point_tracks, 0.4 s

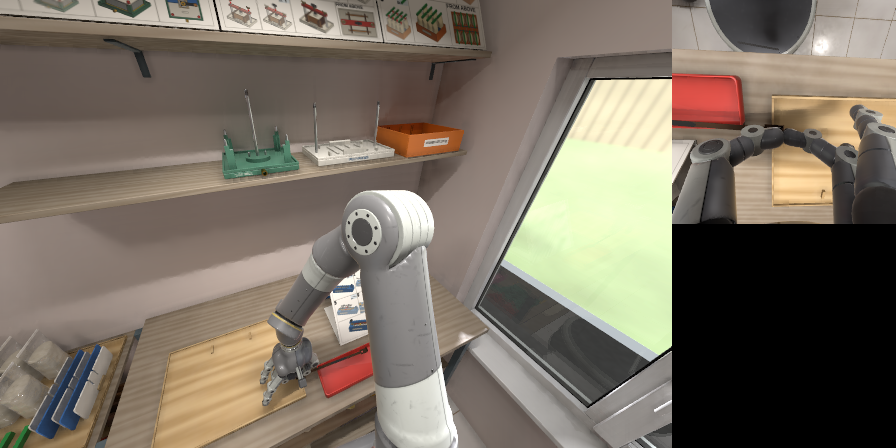R -129 480 707, -3 86 50, -92 17 -35, 0, tips 0 -12 157, 30 95 177, 0 8 160, -30 95 176. Base. Camera 885, 0 -85 -53
0: (291.8, 353.3, 0.647)
1: (297.4, 373.8, 0.711)
2: (291.2, 376.4, 0.704)
3: (0.000, -0.012, 0.157)
4: (0.030, 0.095, 0.177)
5: (0.000, 0.008, 0.160)
6: (-0.030, 0.095, 0.176)
base: (0.000, 0.000, 0.000)

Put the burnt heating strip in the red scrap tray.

0: (324.3, 344.9, 0.675)
1: (327.5, 365.7, 0.738)
2: (321.8, 368.2, 0.731)
3: (0.000, -0.008, 0.155)
4: (0.030, 0.094, 0.177)
5: (0.000, -0.001, 0.155)
6: (-0.030, 0.094, 0.177)
